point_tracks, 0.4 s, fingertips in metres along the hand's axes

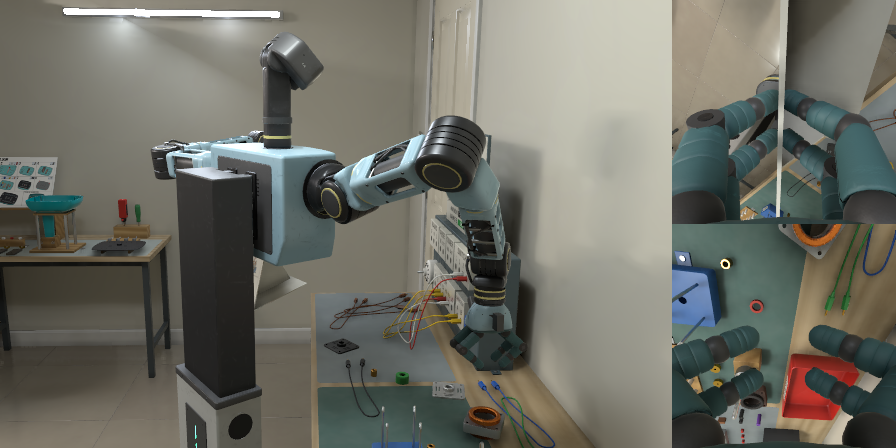R 296 284 1175, 0 99 13, 99 -2 17, 31, tips 19 -23 109, 19 24 109, -19 24 109, -19 -24 109. L -284 -42 1880, -21 98 5, 78 13 62, 0, tips 19 4 129, 19 -9 129, -19 -9 130, -19 3 129. Base. Camera 713, 1 -98 -21
0: (487.9, 308.2, 1.159)
1: (473.6, 368.5, 1.171)
2: (498.1, 366.9, 1.179)
3 thumb: (0.019, -0.023, 0.109)
4 index: (0.019, 0.024, 0.109)
5 middle: (-0.019, 0.024, 0.109)
6 ring: (-0.019, -0.024, 0.109)
10: (252.3, 172.2, 1.874)
11: (247.4, 210.1, 1.887)
12: (241.9, 209.2, 1.874)
13 thumb: (0.019, 0.004, 0.129)
14 index: (0.019, -0.009, 0.129)
15 middle: (-0.019, -0.009, 0.130)
16 ring: (-0.019, 0.003, 0.129)
base: (0.000, 0.000, 0.000)

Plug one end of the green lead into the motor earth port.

0: (486.8, 307.2, 1.162)
1: (472.7, 367.3, 1.173)
2: (497.1, 365.7, 1.182)
4 index: (0.019, 0.023, 0.109)
10: (252.2, 172.5, 1.878)
11: (247.2, 210.3, 1.891)
12: (241.7, 209.3, 1.878)
13 thumb: (0.019, -0.014, 0.118)
14 index: (0.020, 0.023, 0.105)
15 middle: (-0.018, 0.029, 0.097)
16 ring: (-0.019, -0.031, 0.101)
base: (-0.001, -0.003, 0.000)
